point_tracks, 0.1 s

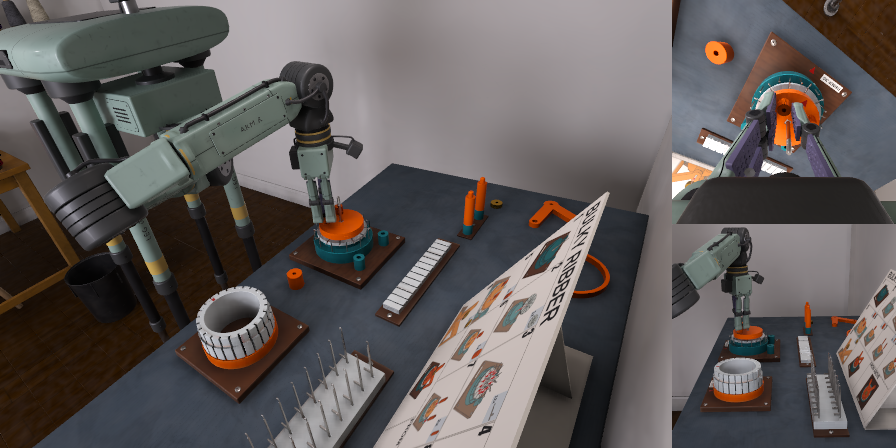R -22 -27 783, 11 83 55, 8 -56 83, 18. Base. Camera 516, -11 -82 -55
0: (315.4, 153.6, 0.718)
1: (322.8, 214.5, 0.768)
2: (324.7, 204.3, 0.799)
base: (0.000, 0.000, 0.000)

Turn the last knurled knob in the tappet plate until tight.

0: (315.3, 154.1, 0.718)
1: (326.5, 212.7, 0.773)
2: (321.2, 206.8, 0.795)
